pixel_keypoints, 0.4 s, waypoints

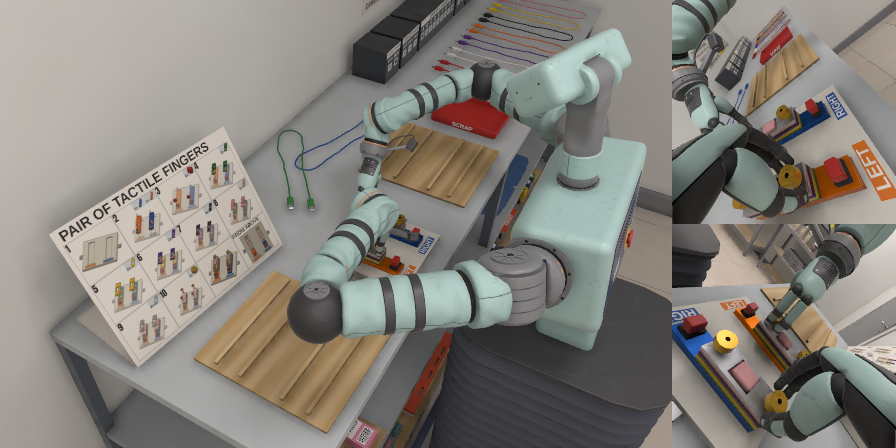R 74 -45 1420, -1 73 69, -40 63 -67, 26, tips 13 20 104, 18 58 105, 3 58 105. L 95 47 1323, -1 75 66, -14 66 -74, 27, tips 13 -20 104, 18 -59 106, 3 -59 106. Base. Camera 1847, 1 -74 -68

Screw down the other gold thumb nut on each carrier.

R533408501525461500535479500t500501500i500500500m500500500 L546466501550536506537522497t500500500i500501500m500500500 B500500500
